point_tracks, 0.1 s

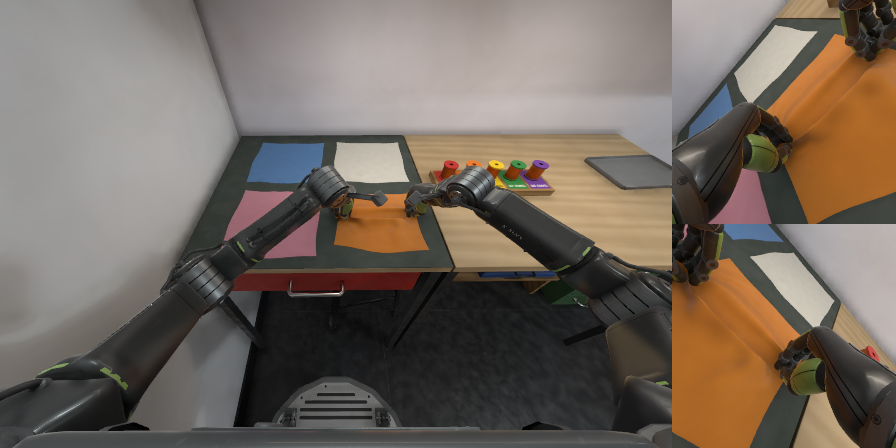R 219 -23 671, -1 64 77, -24 -75 61, 0, tips 15 53 118, 22 55 124, 4 59 124, -13 54 122, -28 56 109. L 26 -21 666, 1 65 76, -24 74 -63, 0, tips 17 -46 121, 21 -60 126, 4 -57 124, -12 -52 122, -27 -54 110. Base. Head 0 49. Camera 1323, 0 -66 -75
0: (424.5, 182.5, 0.578)
1: (413.4, 217.4, 0.665)
2: (410.3, 212.3, 0.677)
3: (0.015, 0.053, 0.118)
4: (0.022, 0.055, 0.124)
5: (0.004, 0.059, 0.124)
6: (-0.013, 0.054, 0.122)
7: (-0.028, 0.056, 0.109)
10: (345.2, 182.9, 0.575)
11: (343.3, 218.3, 0.660)
12: (344.9, 213.2, 0.673)
13: (0.017, -0.046, 0.121)
14: (0.021, -0.060, 0.126)
15: (0.004, -0.057, 0.124)
16: (-0.012, -0.052, 0.122)
17: (-0.027, -0.054, 0.110)
base: (0.000, 0.000, 0.000)
head: (-0.001, 0.850)

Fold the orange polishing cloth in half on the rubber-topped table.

0: (425.0, 182.2, 0.577)
1: (413.9, 217.4, 0.663)
2: (410.8, 212.3, 0.676)
3: (0.018, 0.066, 0.110)
4: (0.020, 0.042, 0.118)
5: (0.005, 0.051, 0.121)
10: (345.2, 182.3, 0.574)
11: (343.3, 218.0, 0.659)
12: (344.8, 212.9, 0.672)
13: (0.019, -0.069, 0.109)
14: (0.020, -0.040, 0.117)
15: (0.005, -0.050, 0.121)
